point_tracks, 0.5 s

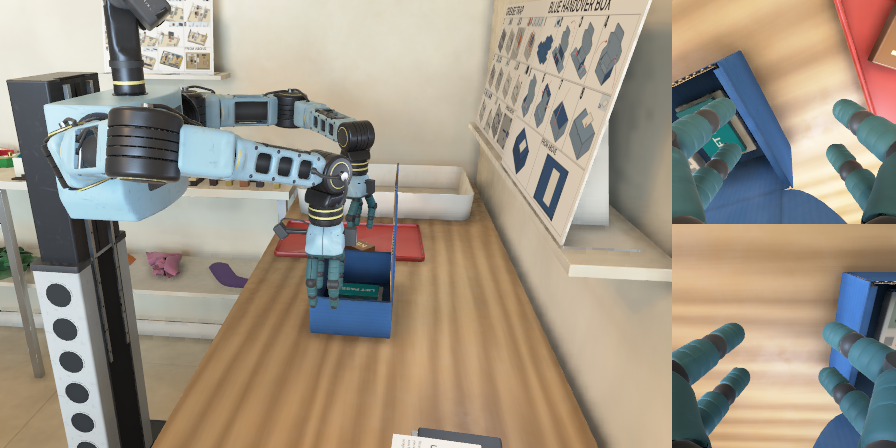R -17 120 982, 0 94 35, 12 -35 93, 52, tips 19 -34 131, 19 34 131, -19 34 131, -19 -34 131. L 45 7 1315, 0 94 34, 52 -29 80, 65, tips 18 41 131, 19 -40 131, -19 -40 131, -19 40 131. Base. Camera 592, 1 -94 -35
0: (324.9, 227.3, 0.940)
1: (322.5, 299.4, 0.949)
2: (327.9, 280.8, 1.015)
3: (0.019, -0.034, 0.131)
4: (0.019, 0.034, 0.131)
5: (-0.019, 0.034, 0.131)
6: (-0.019, -0.034, 0.131)
10: (354.3, 177.6, 1.274)
11: (362.3, 221.0, 1.349)
12: (344.8, 231.4, 1.281)
13: (0.018, 0.041, 0.131)
14: (0.019, -0.040, 0.131)
15: (-0.019, -0.040, 0.131)
16: (-0.019, 0.040, 0.131)
base: (0.000, 0.000, 0.000)

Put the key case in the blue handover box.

0: (324.8, 227.4, 0.940)
1: (322.5, 299.5, 0.948)
2: (327.9, 280.9, 1.015)
4: (0.019, 0.033, 0.131)
5: (-0.019, 0.035, 0.131)
10: (350.2, 165.2, 1.430)
11: (360.4, 205.5, 1.498)
12: (338.0, 212.2, 1.443)
13: (0.018, 0.040, 0.131)
14: (0.019, -0.041, 0.131)
16: (-0.019, 0.041, 0.131)
